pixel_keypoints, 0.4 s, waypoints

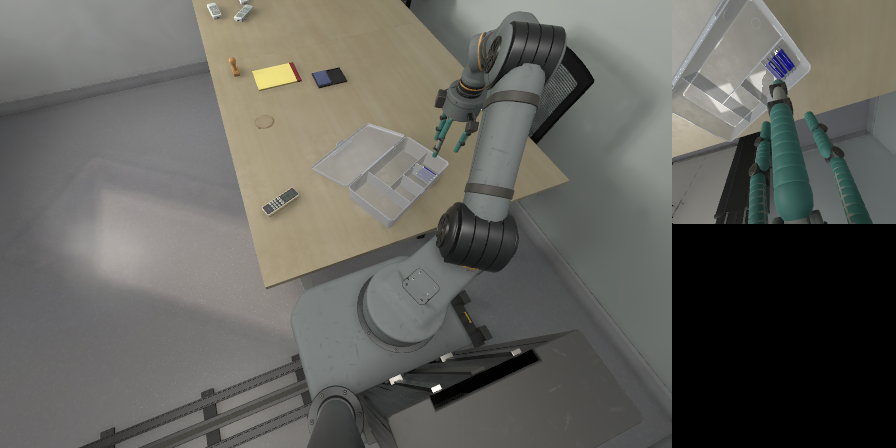R 342 -249 892, 1 47 88, 70 -63 33, 70. Base. Camera 875, 0 -47 -88

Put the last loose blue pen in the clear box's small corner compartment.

done
